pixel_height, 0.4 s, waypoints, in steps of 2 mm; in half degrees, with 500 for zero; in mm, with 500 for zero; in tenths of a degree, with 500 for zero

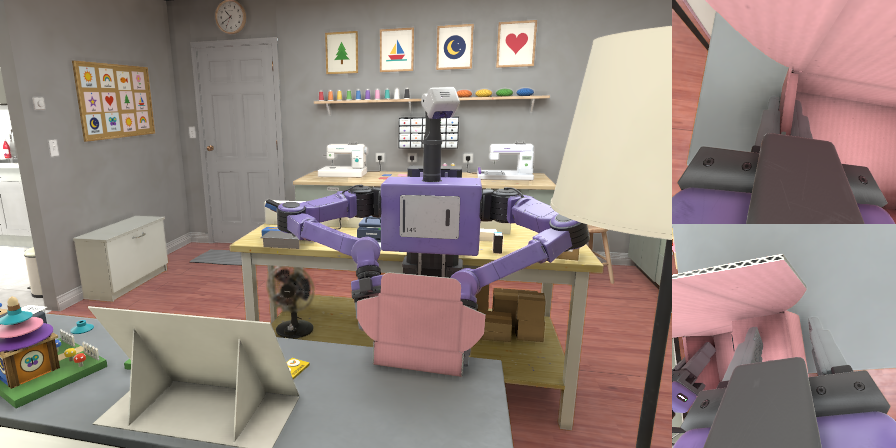R 87 580 1193, 6 77 -64, -93 27 25, 57. L 307 657 1130, -18 76 -62, -96 -1 27, 13. Base. Camera 1465, -1 25 97, 100 2 0

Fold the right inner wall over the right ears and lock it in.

R380342415505503527497 L460361402498501500487 B500500500
